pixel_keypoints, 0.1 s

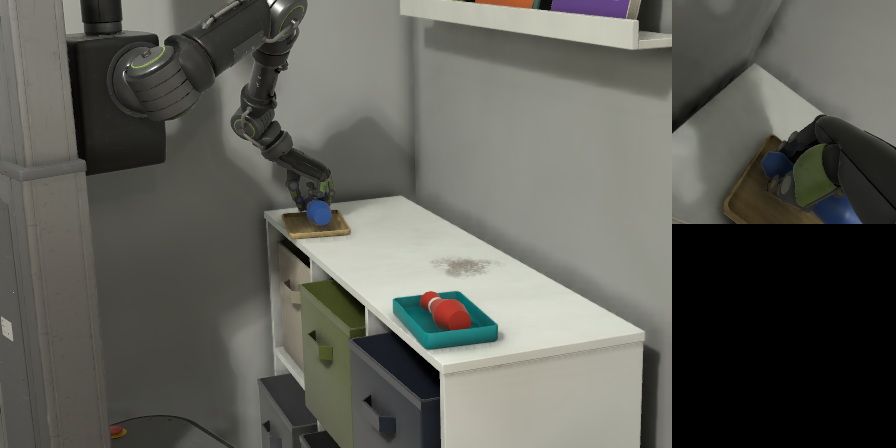R -48 -40 2191, 2 94 34, 99 -7 14, 21, tips 16 32 113, 26 70 114, 6 68 114, -12 46 61, -25 44 56. Camera 546, -4 -97 -25

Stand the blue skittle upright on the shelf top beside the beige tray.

R475364491470452495484451494t504523491i499487497m499487495r500500498l500500498
